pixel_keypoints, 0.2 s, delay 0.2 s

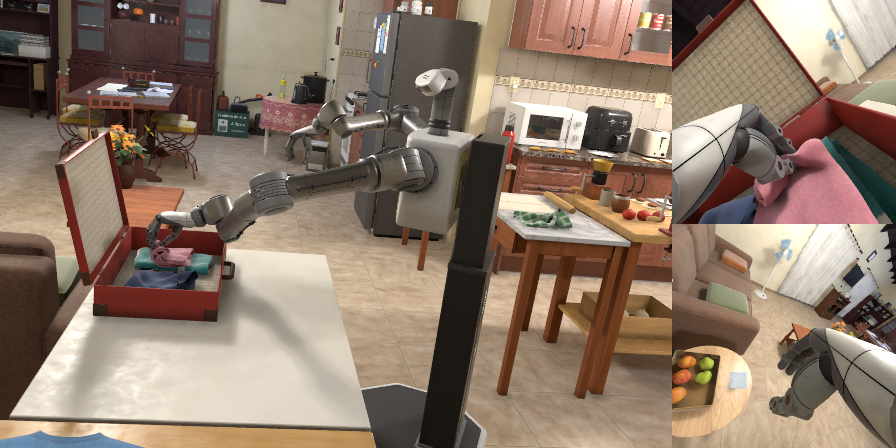R -150 -249 2464, -17 93 32, -89 -29 36, 43, tips 14 21 134, 25 80 136, 7 80 136, -11 81 131. L -552 60 1970, -55 81 19, 83 50 25, 4, tips 16 -38 135, 27 -58 136, 7 -60 137, -11 -52 132. Base. Camera 762, 11 -95 -29

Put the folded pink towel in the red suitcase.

R465357500468406499452398501t500500500i500501500m500500500r500501500 L337488502318536501314532502t503476491i496515493m499510495r500501500 B500500500
